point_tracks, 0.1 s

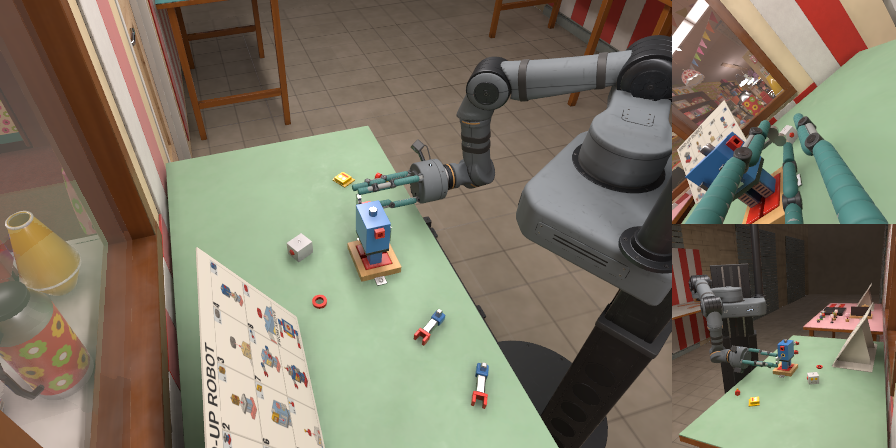R 61 -68 1174, -96 21 -17, -27 -69 68, 44. Base. Camera 881, -3 -71 -71
0: (408.5, 184.1, 1.194)
1: (365.0, 202.9, 1.153)
2: (356.8, 185.5, 1.196)
base: (0.000, 0.000, 0.000)

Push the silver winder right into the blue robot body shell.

0: (408.1, 184.8, 1.192)
1: (362.1, 198.3, 1.162)
2: (358.9, 191.5, 1.179)
